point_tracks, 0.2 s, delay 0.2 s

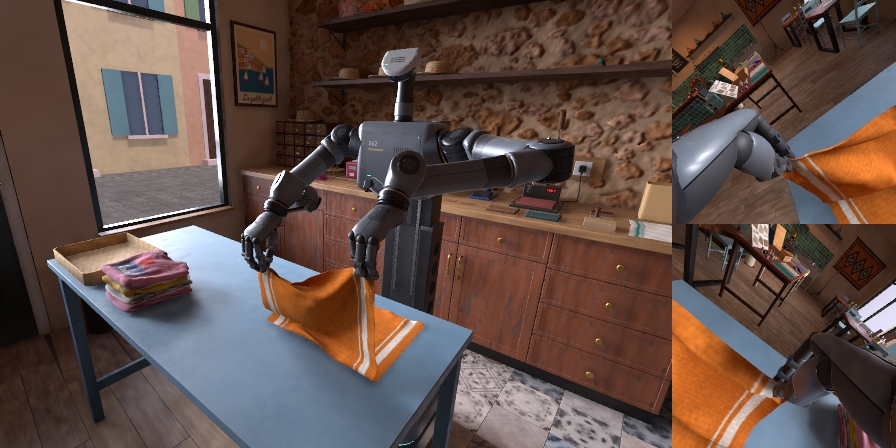R -188 107 883, -4 97 25, -61 17 -78, 0, tips 17 36 124, 24 50 125, 6 52 126, -13 48 121. L 55 93 694, -6 96 27, 63 -17 76, 0, tips 15 -39 124, 24 -48 124, 6 -49 125, -13 -47 121. Base. Camera 562, 2 -95 -30
0: (261.1, 219.4, 0.854)
1: (264.7, 263.8, 0.891)
2: (258.6, 265.9, 0.876)
3: (0.017, 0.036, 0.124)
4: (0.024, 0.050, 0.125)
5: (0.006, 0.052, 0.126)
6: (-0.013, 0.048, 0.121)
10: (367.5, 211.5, 0.662)
11: (365.1, 267.9, 0.702)
12: (359.5, 270.6, 0.687)
13: (0.015, -0.039, 0.124)
14: (0.024, -0.048, 0.124)
15: (0.006, -0.049, 0.125)
16: (-0.013, -0.047, 0.121)
base: (0.000, 0.000, 0.000)

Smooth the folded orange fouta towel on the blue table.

0: (253.5, 219.4, 0.834)
1: (257.4, 264.8, 0.872)
2: (251.1, 267.0, 0.857)
3: (0.022, 0.074, 0.105)
4: (0.022, 0.027, 0.113)
5: (0.006, 0.038, 0.119)
10: (359.9, 214.8, 0.642)
11: (357.9, 272.7, 0.682)
12: (351.9, 275.6, 0.667)
13: (0.022, -0.075, 0.105)
14: (0.022, -0.028, 0.113)
15: (0.006, -0.037, 0.119)
16: (-0.012, -0.047, 0.120)
